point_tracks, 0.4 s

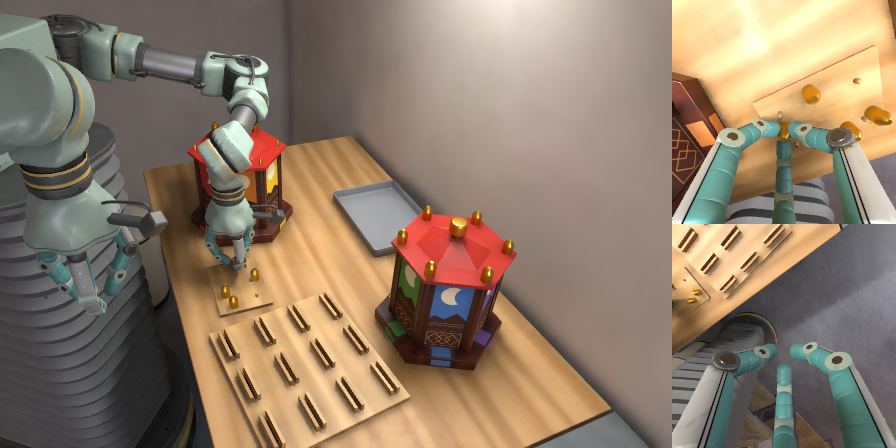R -276 80 599, -4 80 60, -63 44 -64, 17, tips 0 -17 146, 14 8 147, -14 9 146. L -204 72 1037, -5 80 60, 44 55 -71, 12, tips 0 14 146, 12 -7 146, -11 -7 146. Base. Camera 713, 4 -80 -60
0: (68.6, 207.4, 0.528)
1: (110.5, 284.3, 0.611)
2: (80.8, 301.1, 0.587)
3: (0.000, -0.017, 0.146)
4: (0.014, 0.008, 0.147)
5: (-0.014, 0.009, 0.146)
10: (228.8, 209.9, 0.965)
11: (235.7, 263.6, 1.026)
12: (230.9, 254.2, 1.048)
13: (0.000, 0.014, 0.146)
14: (0.012, -0.007, 0.146)
15: (-0.011, -0.007, 0.146)
base: (0.000, 0.000, 0.000)

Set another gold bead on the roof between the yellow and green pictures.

0: (68.8, 207.5, 0.528)
1: (110.5, 284.5, 0.611)
2: (81.0, 301.2, 0.587)
10: (228.1, 200.4, 0.954)
11: (234.2, 253.6, 1.018)
12: (231.1, 247.6, 1.032)
13: (0.000, -0.001, 0.137)
14: (-0.007, 0.004, 0.134)
15: (0.008, 0.004, 0.133)
